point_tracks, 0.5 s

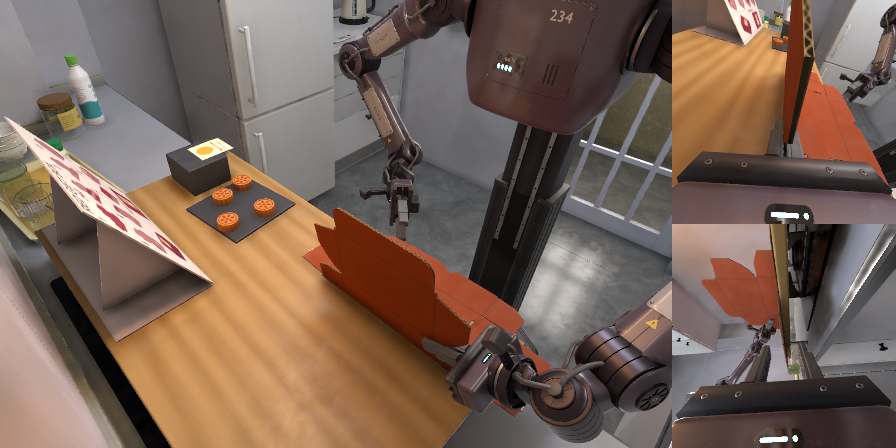R 151 10 969, -7 64 -77, 1 77 64, 38. L 151 186 669, -58 -13 81, 70 -58 41, 2. Camera 711, -1 -77 -64
0: (398.8, 196.2, 1.061)
1: (402.5, 217.3, 0.950)
2: (400.1, 236.9, 0.987)
10: (499.3, 373.3, 0.572)
11: (435.8, 336.9, 0.674)
12: (427.1, 346.7, 0.665)

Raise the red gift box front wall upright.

0: (399.2, 211.2, 1.015)
1: (403.6, 235.2, 0.904)
2: (401.1, 255.0, 0.941)
10: (499.2, 373.5, 0.572)
11: (435.2, 337.7, 0.673)
12: (427.4, 346.5, 0.665)
